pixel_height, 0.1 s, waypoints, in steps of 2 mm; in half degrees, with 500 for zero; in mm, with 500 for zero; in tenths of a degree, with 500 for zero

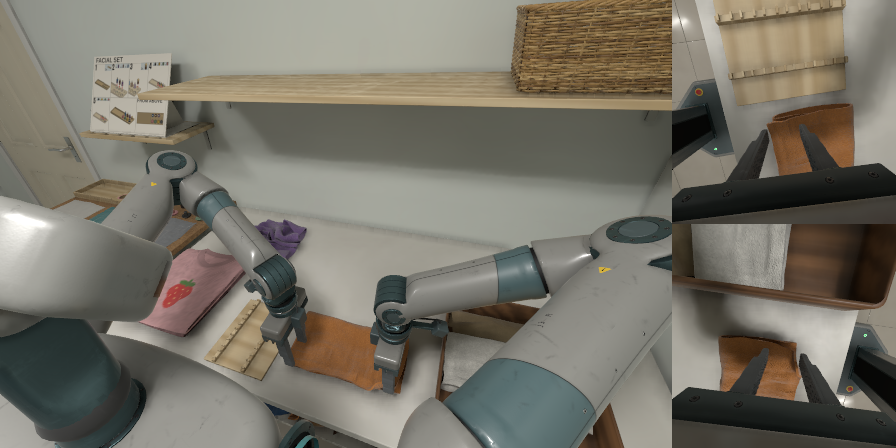R 83 687 417, 2 100 6, -36 7 -93, 56. L -146 686 492, 2 100 6, 37 -7 93, 56. Base. Camera 1533, -4 54 84, 100 7 0

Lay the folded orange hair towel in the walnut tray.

R390376417500500500500 L295352417498500501500 B500500500
